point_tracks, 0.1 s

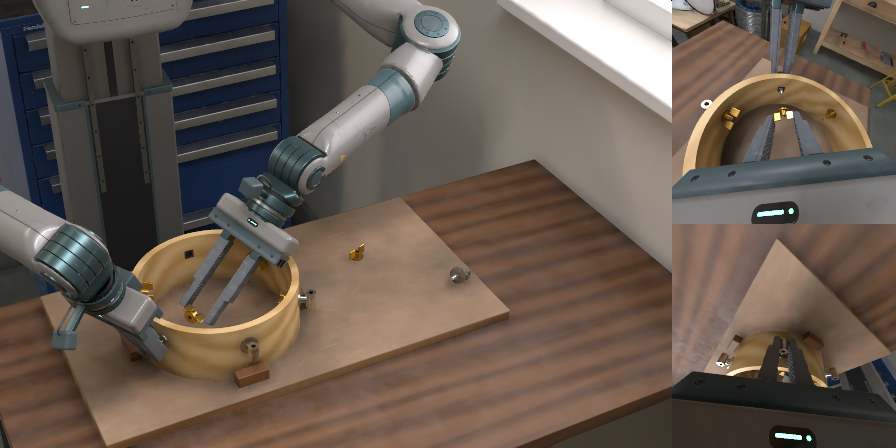R -265 178 1603, 24 52 82, -84 -32 44, 15. L -203 126 1675, -57 82 2, -79 -55 26, 35. Camera 1152, 1 -82 -58
0: (116.5, 308.9, 1.505)
1: (159.2, 351.6, 1.596)
2: (140.6, 342.6, 1.611)
10: (244.7, 241.1, 1.673)
11: (185.4, 296.8, 1.682)
12: (213.3, 317.7, 1.668)

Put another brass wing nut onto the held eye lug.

0: (117.3, 307.6, 1.506)
1: (156.0, 348.2, 1.600)
2: (145.4, 343.0, 1.609)
10: (235.8, 245.6, 1.663)
11: (186.3, 309.1, 1.668)
12: (196.6, 316.6, 1.663)
